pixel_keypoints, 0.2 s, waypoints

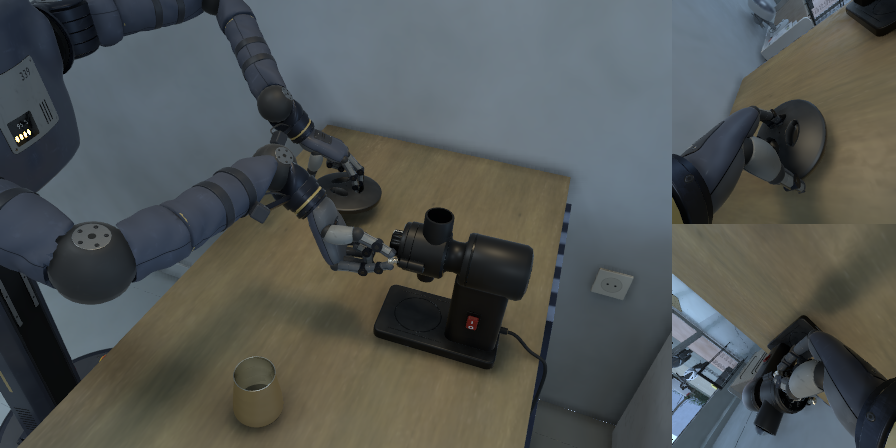R 75 54 828, 93 23 -27, -5 85 53, 0, tips 14 35 124, 16 56 125, 6 43 70, -10 40 62, -21 40 56. L -6 -79 1190, 7 79 61, -100 1 10, 88, tips 15 8 124, 24 -95 125, 6 -97 126, -10 -42 56, -22 -42 51. Base. Camera 717, 1 -79 -61

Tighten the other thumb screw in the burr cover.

R476525500548545496548558506t502511496i501490497m500500497r500500497l500500499 L492372500475445499518444501t500480503i500513501m497509500r500500500l501500500 B500500500
